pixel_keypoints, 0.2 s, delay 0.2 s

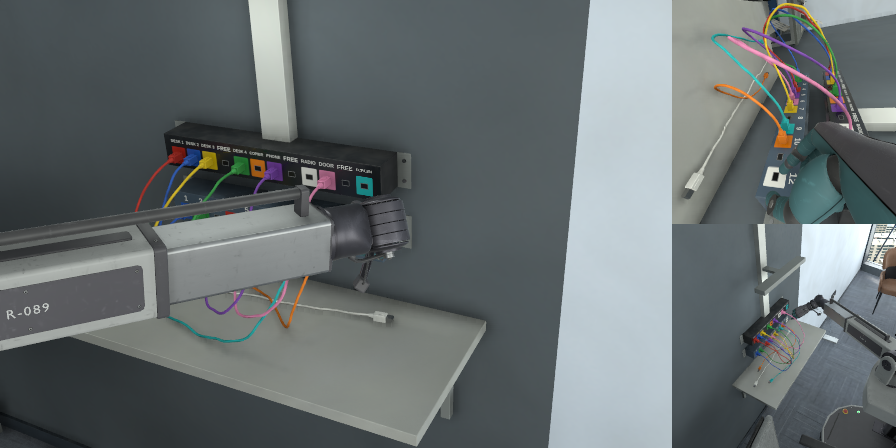R 54 45 1332, 41 34 85, -79 -34 52, 8, tips 16 28 122, 15 68 123, 7 35 81, -8 30 74, -18 31 65. Base. Camera 820, -5 -89 -46

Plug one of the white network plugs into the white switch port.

R498501508537556497526540502t499500500i500500500m500502506r499501503l500501505 B500500500
